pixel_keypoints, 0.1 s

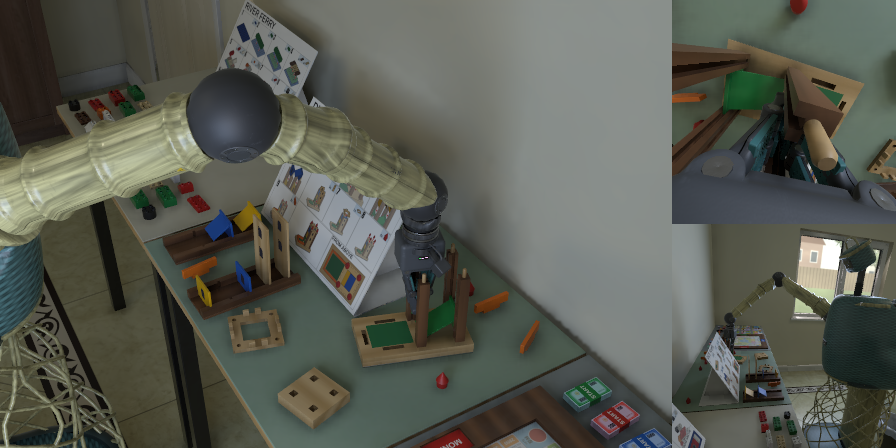R 151 138 1581, 2 81 59, -99 12 -13, 4. Base. Camera 1140, -2 -81 -58

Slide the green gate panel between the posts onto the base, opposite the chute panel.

R582533500591607501568611499 B500500500
